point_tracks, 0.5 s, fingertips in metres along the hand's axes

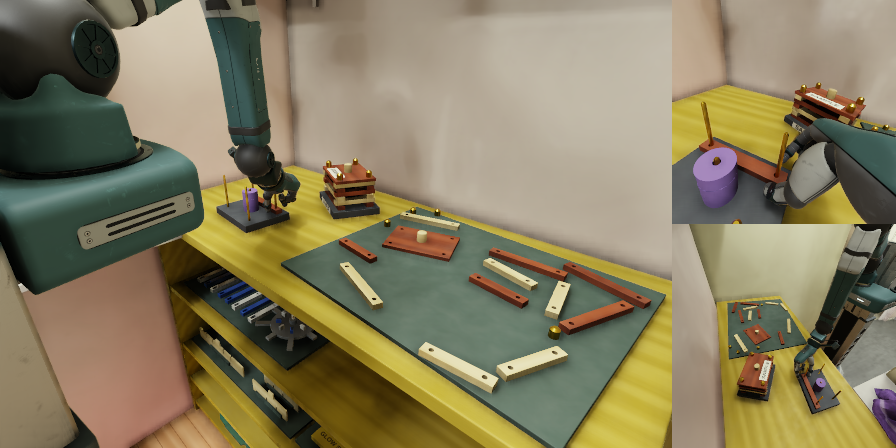R -150 -48 1015, -31 62 72, 76 -29 58, 20, tips 15 22 125, 15 71 125, 6 43 73. Base. Camera 424, -1 -91 -42
0: (286.9, 170.8, 0.929)
1: (269.7, 206.2, 1.004)
2: (282.9, 202.1, 1.027)
3 thumb: (0.015, 0.022, 0.125)
4 index: (0.015, 0.071, 0.125)
5 middle: (0.006, 0.043, 0.073)
base: (0.000, 0.000, 0.000)

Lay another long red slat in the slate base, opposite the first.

0: (287.3, 137.7, 0.885)
1: (269.6, 177.1, 0.961)
2: (283.6, 173.5, 0.984)
3 thumb: (0.015, 0.022, 0.124)
4 index: (0.015, 0.071, 0.126)
5 middle: (0.006, 0.043, 0.074)
